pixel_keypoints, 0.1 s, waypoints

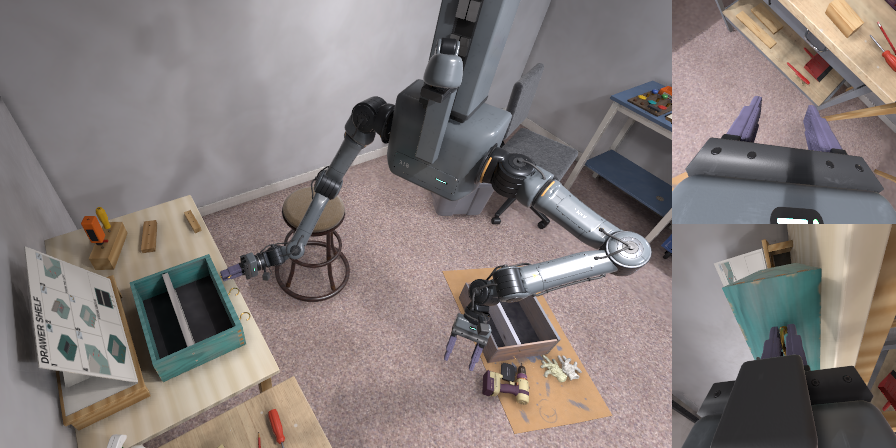R -416 192 1564, -87 33 -37, -6 68 73, 11. L 350 386 1186, -30 94 14, -91 -33 24, 60. Base. Camera 2222, 5 -69 -72

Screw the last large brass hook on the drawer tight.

R419558500387567492390583508 L636644500608693500635710500 B500500500
